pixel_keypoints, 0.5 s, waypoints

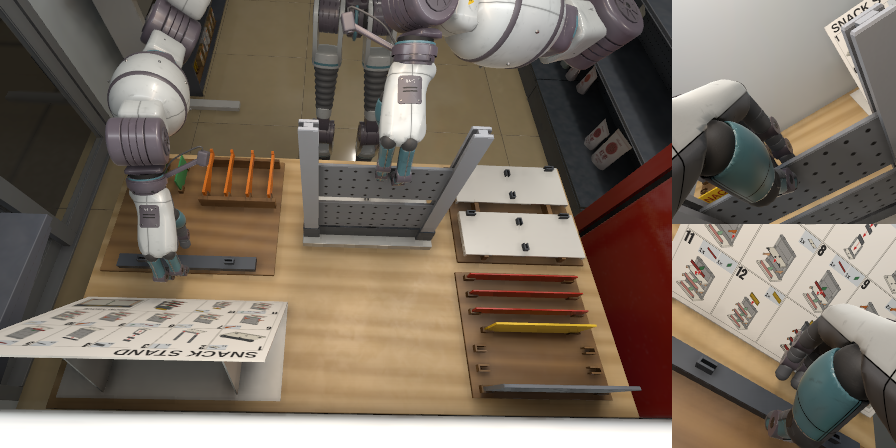R -325 66 761, -4 47 88, 0 88 -47, 38, tips 21 29 153, 30 87 155, 6 87 155. L 86 -96 621, -5 57 82, -1 -82 57, 1, tips 22 -47 153, 31 -68 155, 6 -69 154. Base. Camera 1639, 4 -46 -89

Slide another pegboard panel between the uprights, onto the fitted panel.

R324507501t501500500i499500500 L559344535546421527547430533t502489497i499506498m500503499 B500500500
